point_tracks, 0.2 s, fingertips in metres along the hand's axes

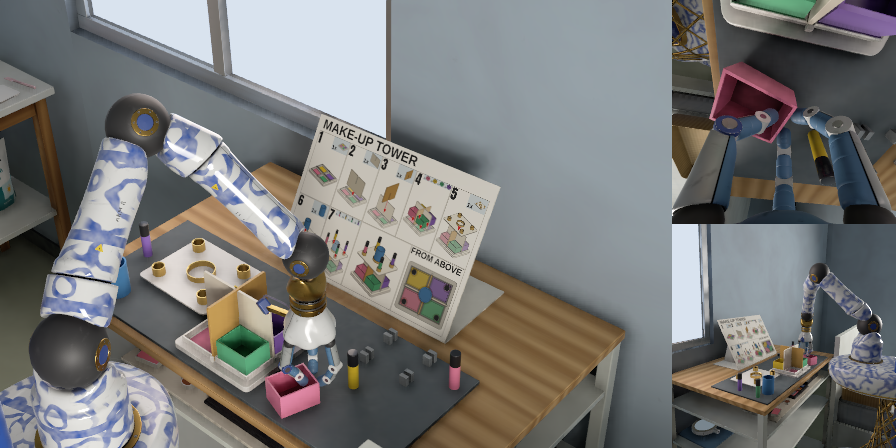R -41 255 1842, 3 82 57, 88 -29 38, 18, tips 0 -16 147, 15 9 146, -15 9 147. Base. Camera 2119, -3 -82 -58
0: (308.1, 319.1, 1.773)
1: (301.1, 377.4, 1.835)
2: (320.9, 369.7, 1.849)
3 thumb: (0.000, -0.016, 0.147)
4 index: (0.015, 0.009, 0.146)
5 middle: (-0.015, 0.009, 0.147)
base: (0.000, 0.000, 0.000)

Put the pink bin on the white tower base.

0: (308.0, 319.3, 1.773)
1: (303.3, 376.7, 1.837)
2: (318.8, 370.6, 1.848)
3 thumb: (0.000, -0.011, 0.147)
4 index: (0.011, 0.006, 0.146)
5 middle: (-0.011, 0.007, 0.147)
